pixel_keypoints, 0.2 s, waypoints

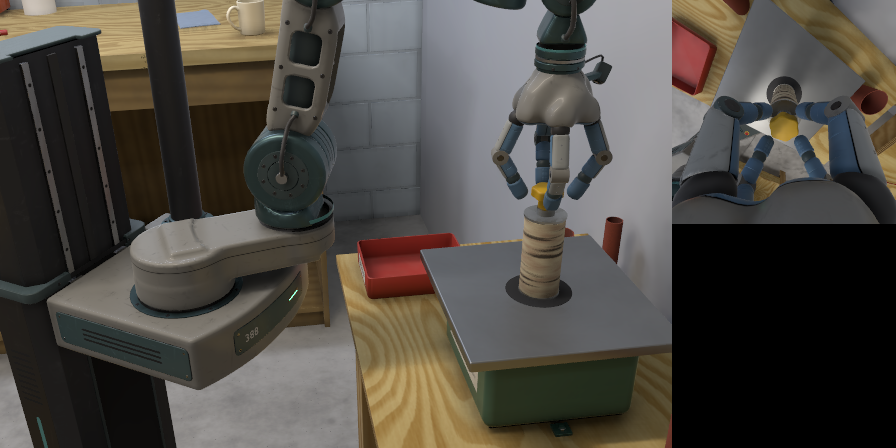R 281 -50 987, 4 90 44, -10 44 -89, 50, tips 0 -34 158, 34 0 158, 0 35 158, -34 0 158. Base. Camera 712, -4 -90 -44

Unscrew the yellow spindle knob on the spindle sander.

R717312499718429496700459503t500499500i500500500m500500500r500500500 B500500500
